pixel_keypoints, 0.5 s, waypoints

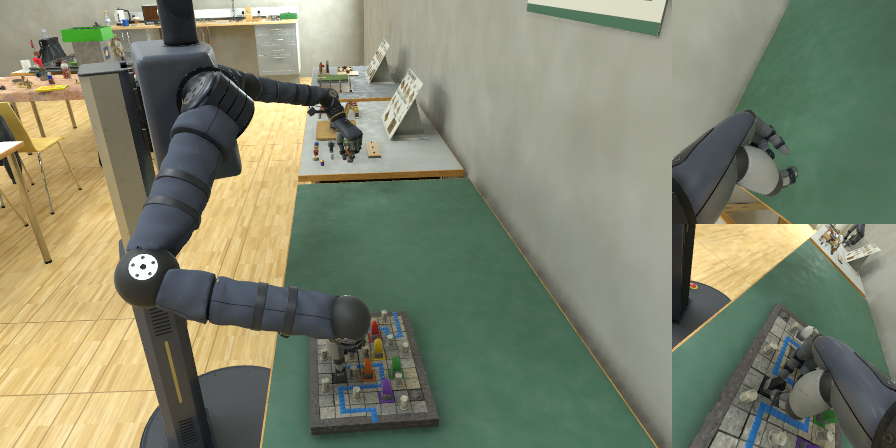R 7 272 948, 4 88 47, -3 -47 88, 7, tips 15 31 124, 15 62 125, 7 44 65, -10 42 58, -22 41 52. L 43 -238 1750, 3 89 45, -70 -30 65, 8, tips 15 -30 124, 15 -64 126, 6 -43 74, -10 -40 66, -21 -39 60. Base. Camera 732, -3 -89 -46

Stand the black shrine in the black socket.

R505605465508691464507673470t500500500i499501500m500499507r500499507l501499506 Lt500500500i500500500m500500500r500500500l500500500 B500500500
